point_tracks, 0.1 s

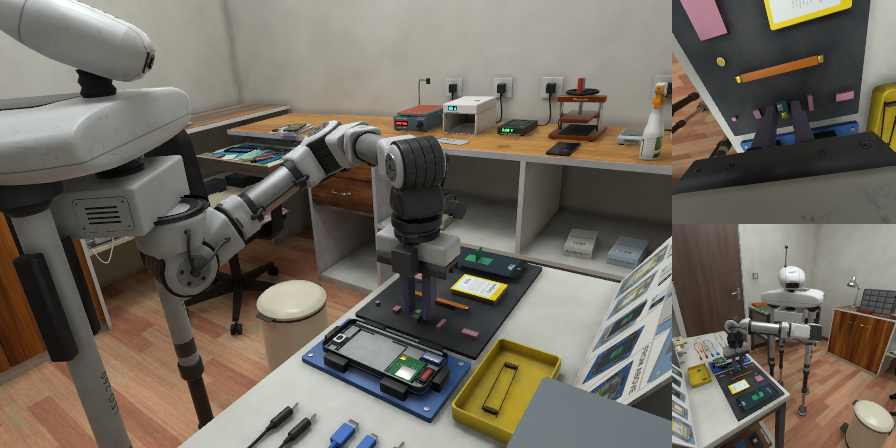R 124 126 697, 9 92 38, 78 18 -60, 21. Base. Camera 419, -9 -92 -38
0: (416.0, 234.1, 0.651)
1: (405.9, 303.0, 0.710)
2: (430.2, 310.8, 0.685)
base: (0.000, 0.000, 0.000)

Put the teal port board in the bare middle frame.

0: (415.9, 234.0, 0.651)
1: (409.0, 303.9, 0.706)
2: (426.8, 309.6, 0.688)
